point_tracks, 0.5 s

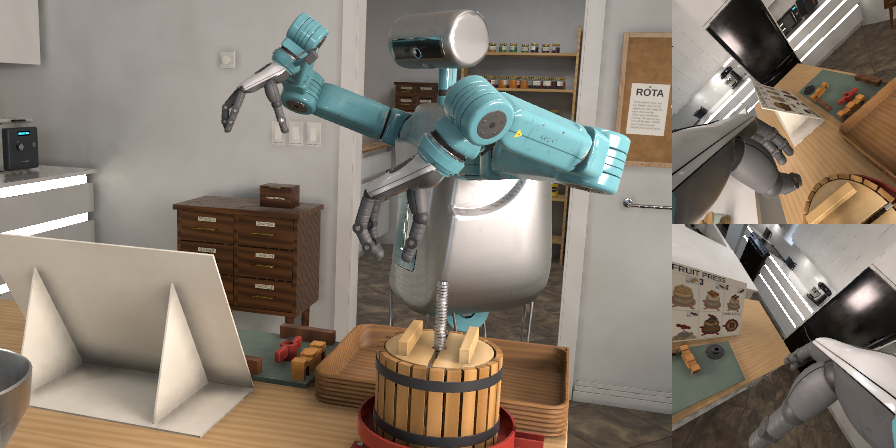R -167 -203 1581, -3 98 17, -99 -1 -14, 96, tips 15 -12 123, 21 106 124, 4 106 125. L 77 36 1027, -4 98 20, 95 10 -31, 25, tips 15 -26 125, 24 -68 126, 6 -64 124. Base. Camera 506, 3 -98 -18
0: (256.0, 67.6, 1.560)
1: (282.9, 126.8, 1.589)
2: (227.2, 125.4, 1.572)
3: (0.015, -0.012, 0.123)
4: (0.021, 0.106, 0.124)
5: (0.004, 0.106, 0.125)
10: (395.9, 161.5, 1.003)
11: (407.3, 251.1, 1.021)
12: (375.4, 247.5, 1.034)
13: (0.015, -0.026, 0.125)
14: (0.024, -0.068, 0.126)
15: (0.006, -0.064, 0.124)
base: (0.000, 0.000, 0.000)

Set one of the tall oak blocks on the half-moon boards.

0: (256.1, 67.5, 1.560)
1: (282.9, 126.7, 1.589)
2: (227.3, 125.3, 1.572)
10: (395.9, 161.6, 1.003)
11: (424.1, 253.0, 1.013)
12: (359.3, 245.7, 1.041)
13: (0.015, 0.012, 0.123)
14: (0.015, -0.106, 0.124)
15: (0.006, -0.043, 0.077)
